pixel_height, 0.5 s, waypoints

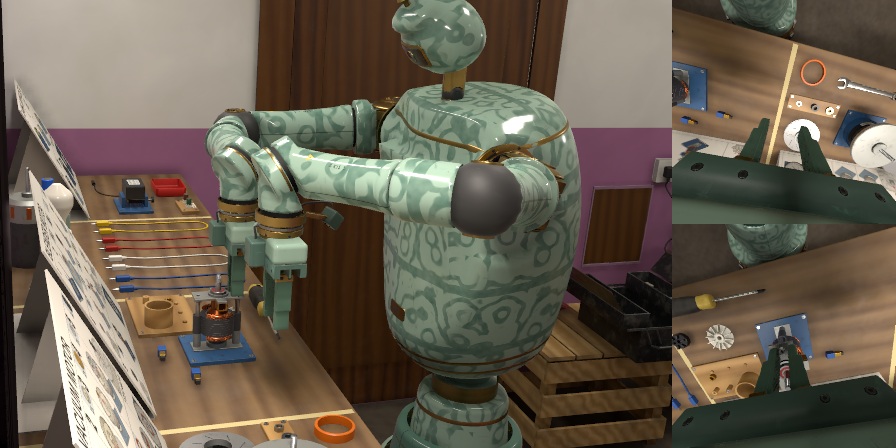R -128 567 1444, 0 100 -1, 33 -1 -94, 13. L -49 512 1208, 1 100 -1, 34 -1 -94, 41. Base. Camera 682, 2 30 96, 100 -7 0

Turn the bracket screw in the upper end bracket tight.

R238282115500500500499 L275313170500501501500 B500500501
